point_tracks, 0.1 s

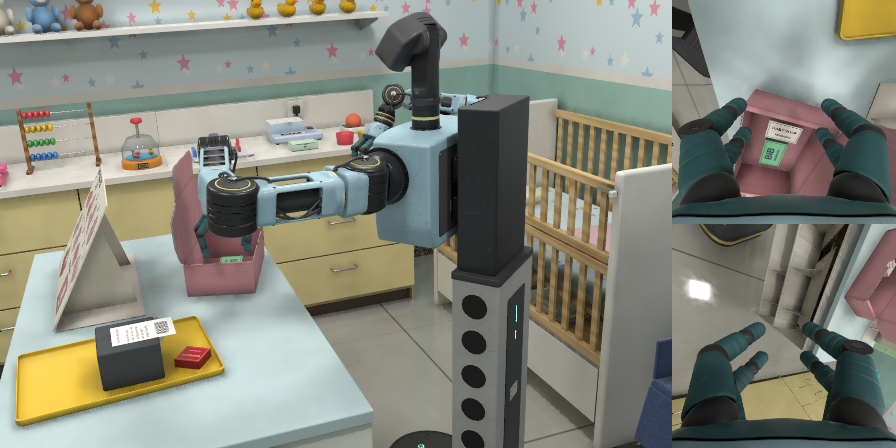R 86 -162 1968, -36 93 1, -72 -27 -64, 37, tips 19 -27 131, 19 27 131, -19 27 131, -19 -27 131. L -251 51 1541, 5 95 32, -95 14 -28, 77, tips 19 47 131, 19 -47 131, -19 -47 131, -19 46 131. Base. Camera 1481, -5 -94 -32
0: (379.7, 128.3, 1.968)
1: (371.5, 170.1, 1.987)
2: (357.9, 163.7, 1.950)
3: (0.019, -0.027, 0.131)
4: (0.019, 0.027, 0.131)
5: (-0.019, 0.027, 0.131)
6: (-0.019, -0.027, 0.131)
10: (218.8, 194.8, 1.502)
11: (202.9, 248.9, 1.527)
12: (245.5, 242.3, 1.554)
13: (0.019, 0.047, 0.131)
14: (0.019, -0.047, 0.131)
15: (-0.019, -0.047, 0.131)
16: (-0.019, 0.046, 0.131)
base: (0.000, 0.000, 0.000)

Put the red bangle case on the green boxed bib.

0: (379.6, 128.2, 1.968)
1: (371.4, 170.1, 1.987)
2: (357.8, 163.7, 1.950)
3: (0.018, -0.027, 0.131)
6: (-0.019, -0.027, 0.132)
base: (0.008, -0.031, 0.119)
